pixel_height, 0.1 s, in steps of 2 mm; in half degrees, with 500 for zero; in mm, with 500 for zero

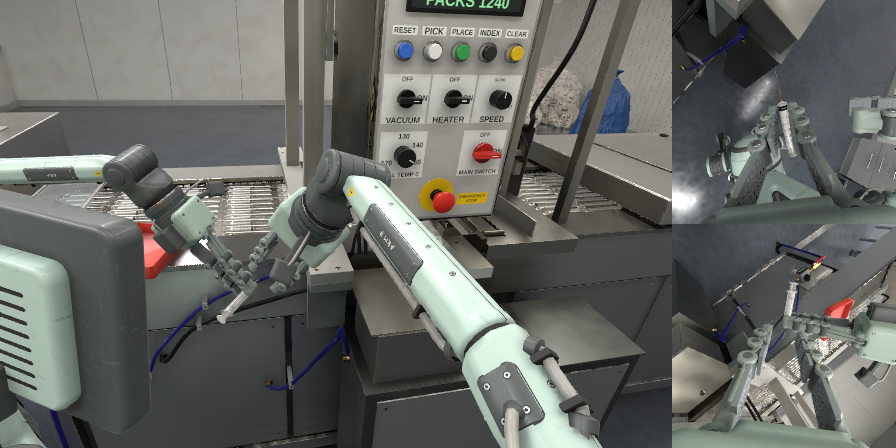R -86 341 499, -44 78 43, -73 -60 33, 34. L -143 401 545, 59 81 -2, 73 -54 -43, 12. Camera 1446, 2 46 89, 100 -4 0

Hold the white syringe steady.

R248287537494493495500 L240284522500500500488
